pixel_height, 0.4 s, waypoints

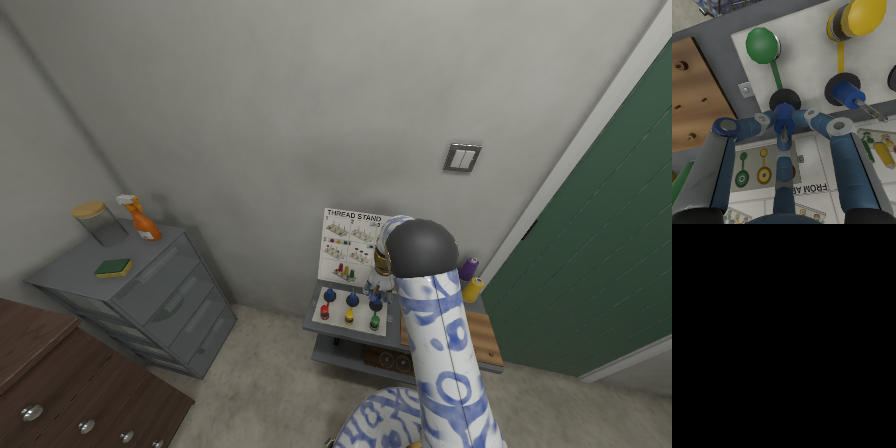R 151 713 444, 0 100 -1, -54 1 84, 18, tips 0 -17 146, 16 9 146, -14 8 146. Base. Camera 785, 0 65 76, 100 0 0

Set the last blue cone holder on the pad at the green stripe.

R376299050500500500485t500514493i483490490m517489489
